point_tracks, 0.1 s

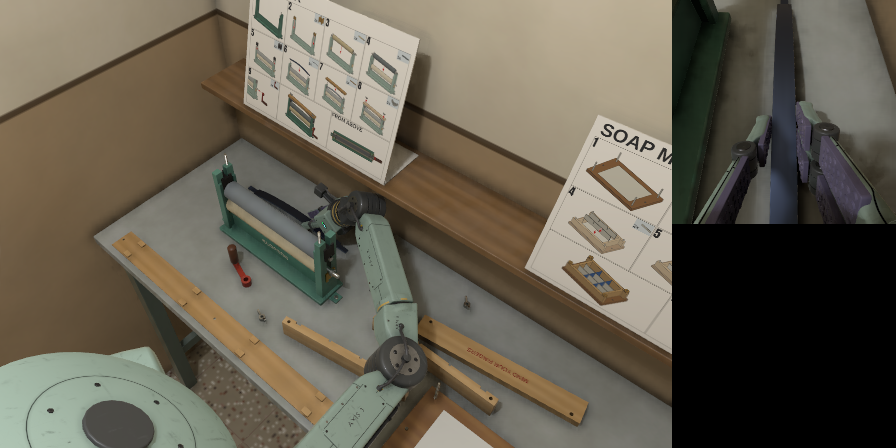R -61 -6 1440, -51 12 85, 67 -57 48, 21. Base. Camera 1911, -2 -66 -75
0: (335.3, 214.2, 1.338)
1: (305.5, 225.3, 1.430)
2: (316.7, 216.1, 1.450)
base: (0.000, 0.000, 0.000)

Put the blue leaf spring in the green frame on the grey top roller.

0: (343.6, 218.8, 1.326)
1: (315.8, 227.2, 1.423)
2: (321.1, 222.7, 1.432)
